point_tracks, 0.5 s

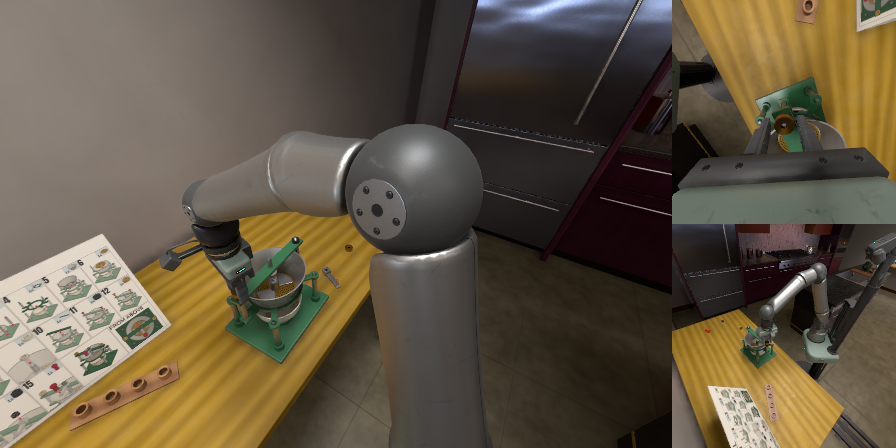R -207 140 610, 0 78 62, -69 -45 57, 38. Base. Camera 703, 0 -78 -62
0: (223.1, 248.0, 0.535)
1: (243.8, 297.5, 0.593)
2: (230.3, 281.6, 0.626)
base: (0.000, 0.000, 0.000)

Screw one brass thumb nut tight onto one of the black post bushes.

0: (223.2, 248.1, 0.535)
1: (250.7, 285.8, 0.617)
2: (222.5, 293.2, 0.602)
